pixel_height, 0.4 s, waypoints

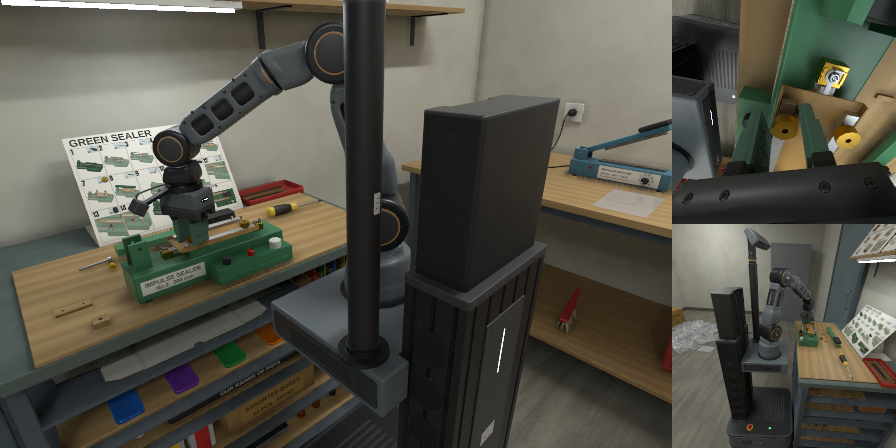R -305 350 775, -1 100 -1, -90 0 43, 31. Base. Camera 467, -1 39 92, 100 2 0

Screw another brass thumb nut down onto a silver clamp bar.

R192235117501453500483 B500500500
